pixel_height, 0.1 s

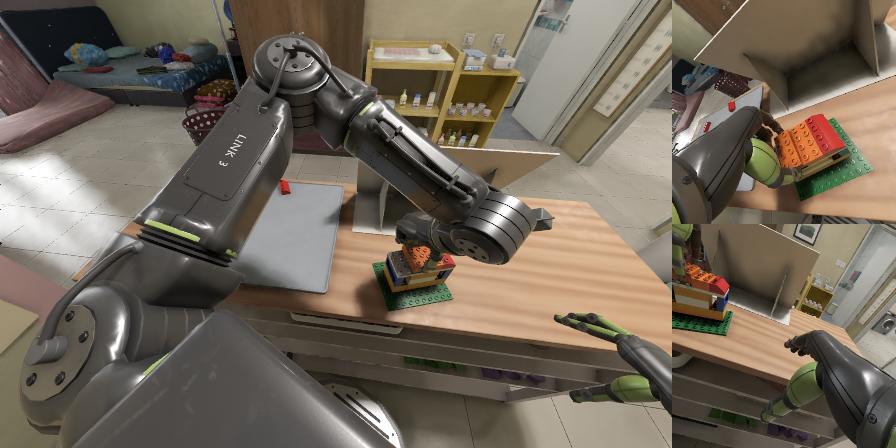R 404 437 98, -24 91 34, 24 -28 93, 96, tips 15 -12 123, 21 106 124, 4 106 125, -13 107 122, -28 104 102. L 170 384 276, 1 100 0, 19 0 -98, 38, tips 17 -11 125, 14 -83 125, 6 -45 63, -10 -43 56, -22 -42 51. Base. Head 33 47. Camera 509, 0 73 68, 100 0 0

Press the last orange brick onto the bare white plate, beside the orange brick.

R570355072500500500500 L416253121500500500485t501470494i504530494m500500500r500501500l500500500 B500500500
